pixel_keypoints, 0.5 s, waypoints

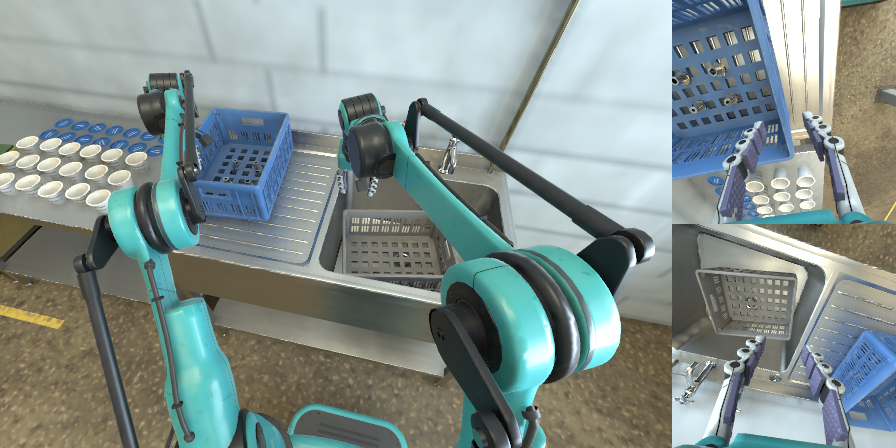R 53 -92 803, 4 40 92, -99 -12 10, 56. L -419 -150 919, -14 61 78, -14 77 -62, 56. Camera 827, 0 -63 -78

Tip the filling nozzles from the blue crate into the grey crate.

R521403501 L354411586359464587366446569
